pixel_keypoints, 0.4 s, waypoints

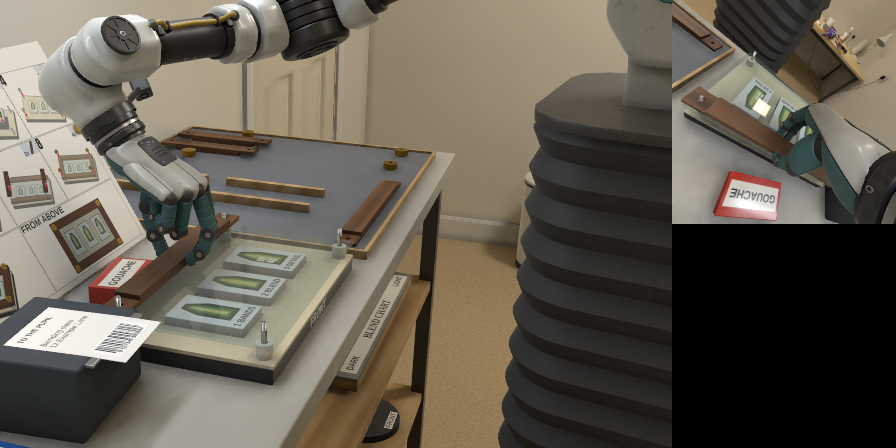R -186 29 960, -3 94 35, 96 12 -26, 25, tips 15 27 124, 24 67 125, 6 68 125, -10 43 56, -22 42 51. Base. Camera 434, 3 -94 -35

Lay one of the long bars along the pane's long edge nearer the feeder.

R338393501331538500354542503t502518495i499491497m500492497r500500500l500500500 B500500500
